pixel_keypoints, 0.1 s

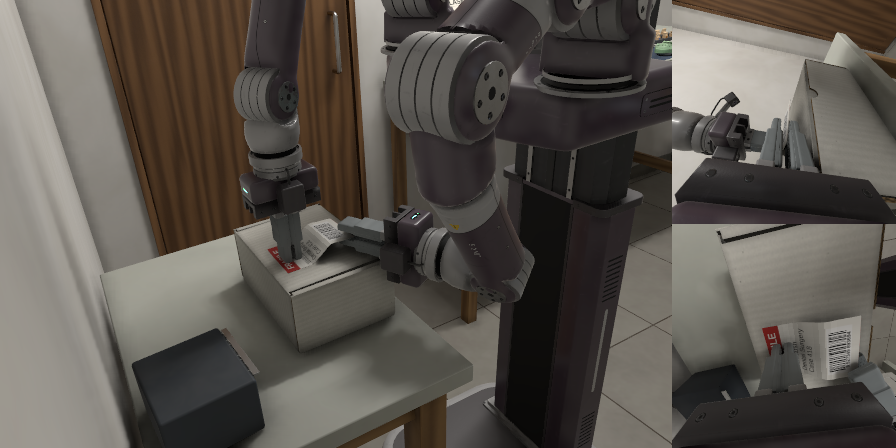R -66 37 784, 9 88 46, 88 -29 39, 4. L 20 11 790, -80 -20 56, 10 88 46, 11. Base. Camera 1346, -8 -88 -46

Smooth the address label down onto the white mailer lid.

R442425503444545501462537503 L600541486525525487523497487 B500500500
